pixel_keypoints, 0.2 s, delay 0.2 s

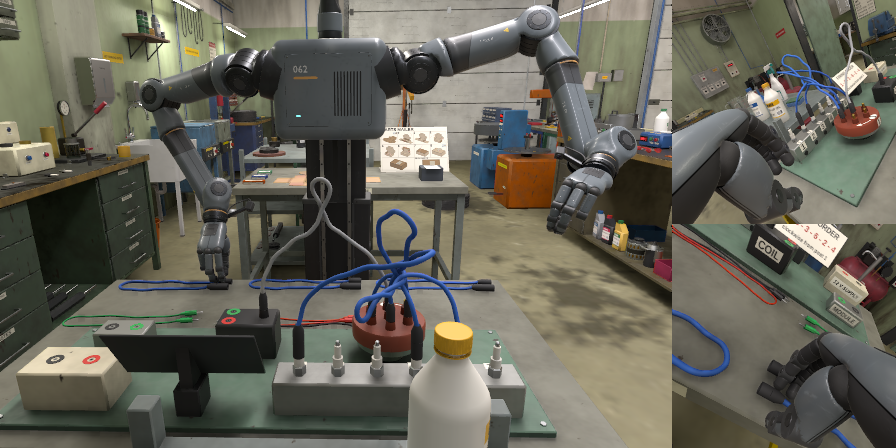R -298 131 1170, 9 95 29, -10 30 -95, 24, tips 17 27 123, 25 67 125, 6 67 124, -13 40 67. L 431 2 868, -38 92 12, 51 10 85, 24, tips 17 -26 123, 25 -67 125, 6 -67 125, -13 -40 67. Base. Camera 473, -1 -96 -28

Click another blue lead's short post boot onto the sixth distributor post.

R379510508391569510384580504t500500500i500500500m500500500r500500500 L747414501720502504718498498t500500500i500501500m500500500r500500500 B500500500
